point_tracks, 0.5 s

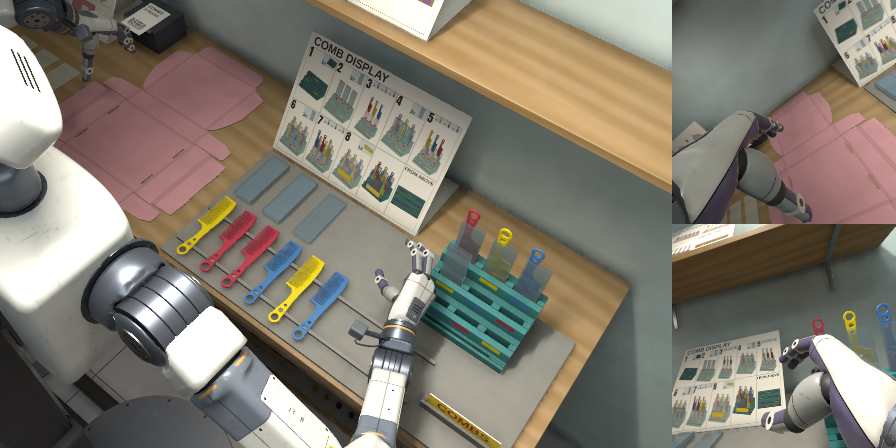R 116 70 1325, -23 -57 79, 72 -65 -26, 69, tips 15 5 125, 24 89 126, 6 88 125, -10 40 66, -22 39 60. L -467 -334 1422, -4 58 81, -61 63 -49, 96, tips 15 12 123, 21 -106 124, 4 -106 125, -13 -107 122, -28 -104 102. Camera 1272, 4 -58 -81
0: (415.5, 301.1, 1.230)
1: (378.4, 274.3, 1.336)
2: (412.7, 245.0, 1.313)
3: (0.015, 0.005, 0.125)
4: (0.024, 0.089, 0.126)
5: (0.006, 0.088, 0.125)
6: (-0.010, 0.040, 0.066)
7: (-0.022, 0.039, 0.060)
10: (94.0, 12.0, 1.325)
11: (85.8, 75.3, 1.394)
12: (129.1, 46.3, 1.450)
13: (0.015, 0.012, 0.123)
14: (0.021, -0.106, 0.124)
15: (0.004, -0.106, 0.125)
16: (-0.013, -0.107, 0.122)
17: (-0.028, -0.104, 0.102)

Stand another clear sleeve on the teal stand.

0: (374.6, 235.3, 1.289)
1: (343.7, 252.9, 1.397)
2: (344.1, 208.8, 1.392)
4: (0.024, 0.088, 0.126)
7: (-0.021, 0.039, 0.060)
10: (94.0, 11.9, 1.324)
11: (85.8, 75.1, 1.394)
12: (129.1, 46.1, 1.450)
